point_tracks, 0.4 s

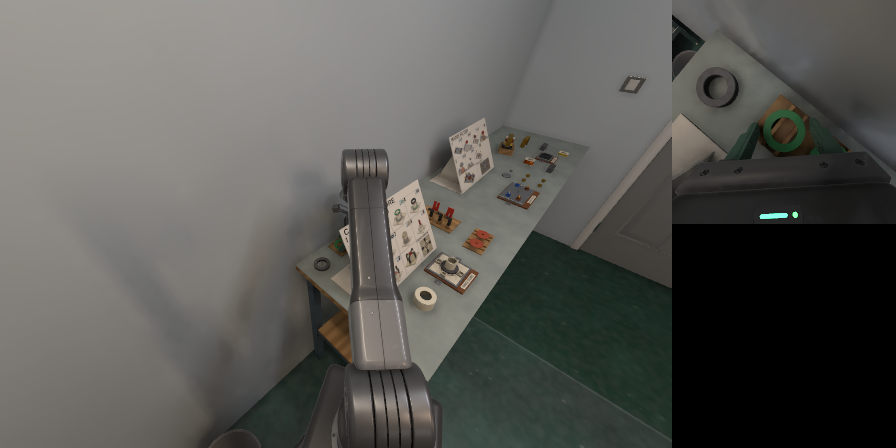R 22 75 1094, -39 70 60, 3 -64 77, 71. Base. Camera 789, 0 -76 -64
0: (353.1, 220.6, 1.022)
1: (340.2, 249.2, 1.059)
2: (340.5, 233.7, 1.129)
base: (0.000, 0.000, 0.000)

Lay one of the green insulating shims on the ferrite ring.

0: (353.1, 219.2, 1.016)
1: (340.2, 246.0, 1.062)
2: (340.4, 234.3, 1.115)
base: (0.000, 0.000, -0.001)
